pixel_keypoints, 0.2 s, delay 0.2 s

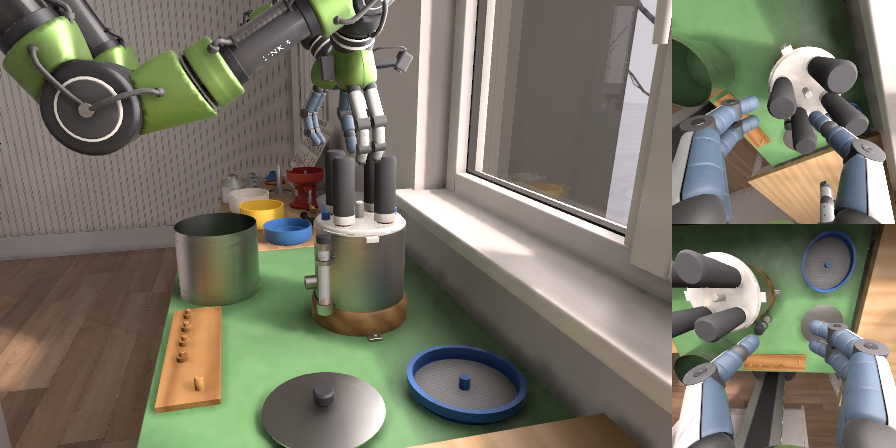R 35 -112 724, 10 93 36, 29 32 -90, 55, tips 0 -37 146, 12 35 146, -12 35 146. L 1 -156 896, 1 95 30, 92 11 -37, 55, tips 0 37 145, 12 -35 147, -12 -35 146. Base. Camera 452, -1 -96 -29

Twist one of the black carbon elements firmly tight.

R515258500513379503532392497t500499500i500500500m500499500 L499283506515385508483382504t500495500i500505499m500505500 B500500500
